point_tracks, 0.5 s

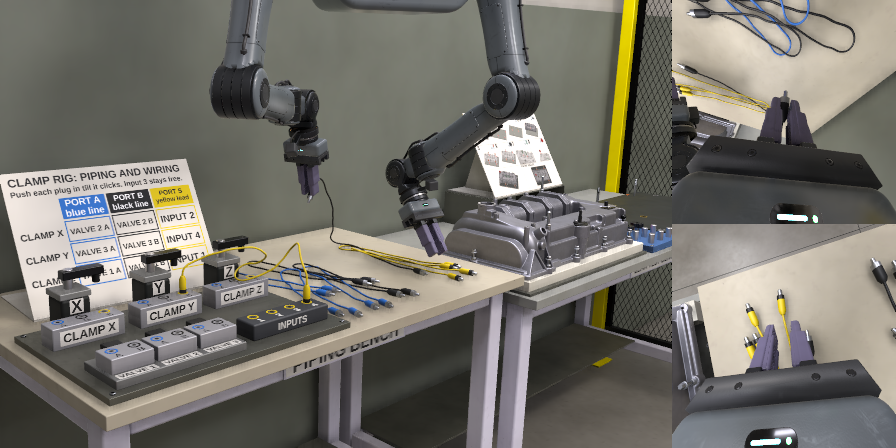R 239 61 1886, 35 89 -28, -78 12 -61, 21. L -62 -84 1891, 9 90 43, -88 -13 45, 12. Base. Camera 537, 2 -97 -22
0: (416.2, 203.9, 1.919)
1: (441.4, 247.4, 1.898)
2: (429.3, 249.8, 1.873)
10: (303.8, 140.2, 1.840)
11: (303.2, 186.9, 1.899)
12: (315.0, 188.4, 1.884)
base: (0.000, 0.000, 0.000)

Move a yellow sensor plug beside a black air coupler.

0: (425.8, 218.4, 1.901)
1: (455.1, 259.6, 1.869)
2: (442.8, 262.3, 1.845)
10: (303.8, 140.2, 1.840)
11: (305.4, 187.2, 1.896)
12: (312.7, 188.1, 1.887)
